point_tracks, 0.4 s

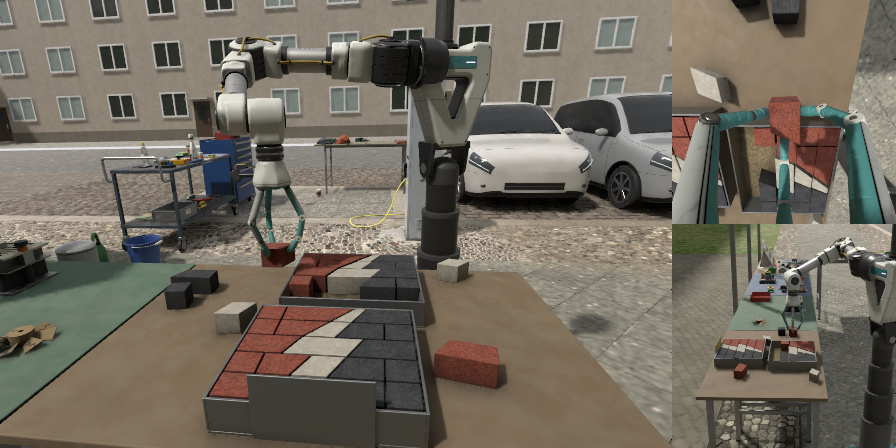R -137 56 845, 2 96 28, 60 -24 77, 47, tips 0 -29 199, 28 16 199, -25 15 199. Base. Camera 404, -2 -96 -28
0: (272.1, 196.5, 0.812)
1: (265.0, 251.5, 0.820)
2: (286.0, 243.1, 0.871)
3: (0.000, -0.029, 0.199)
4: (0.028, 0.016, 0.199)
5: (-0.025, 0.015, 0.199)
base: (0.000, 0.000, 0.000)

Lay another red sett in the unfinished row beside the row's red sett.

0: (317.3, 203.0, 0.758)
1: (311.7, 260.8, 0.771)
2: (326.9, 253.3, 0.811)
3: (0.000, -0.008, 0.193)
4: (0.001, -0.002, 0.189)
5: (-0.002, 0.001, 0.191)
